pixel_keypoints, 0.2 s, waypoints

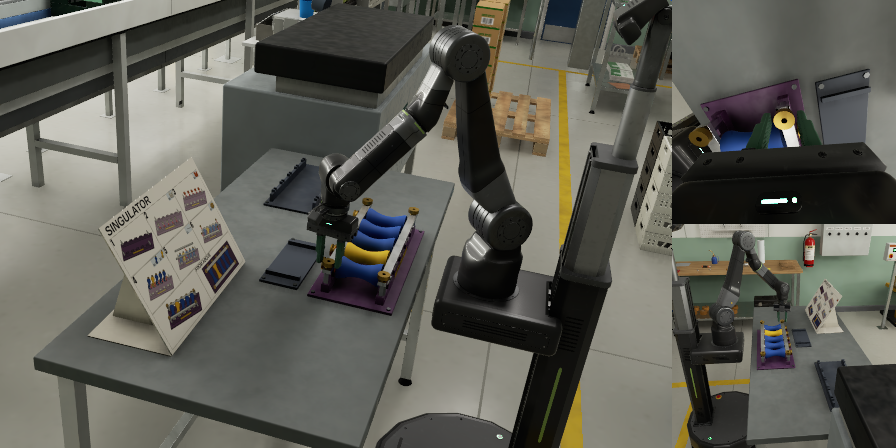R -17 86 1685, -9 89 44, -90 -26 35, 36. Base. Camera 916, 9 -89 -44

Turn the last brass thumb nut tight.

R497485500503550513481554487 B500500500
